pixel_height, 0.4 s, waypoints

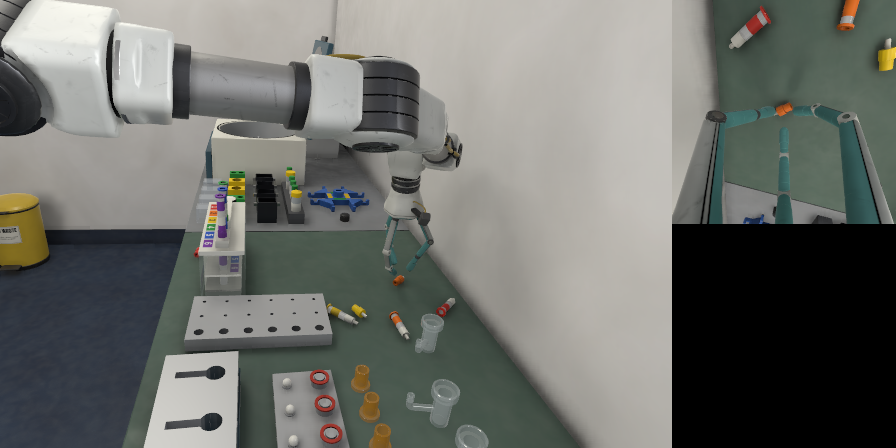R 187 490 894, 9 99 12, -99 7 14, 32, tips 0 -22 199, 19 11 199, -20 11 199. Base. Camera 541, 3 40 91, 100 -8 0

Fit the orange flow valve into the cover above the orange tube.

R397278015501500499500t500501500i500500500m500500501 B500500500
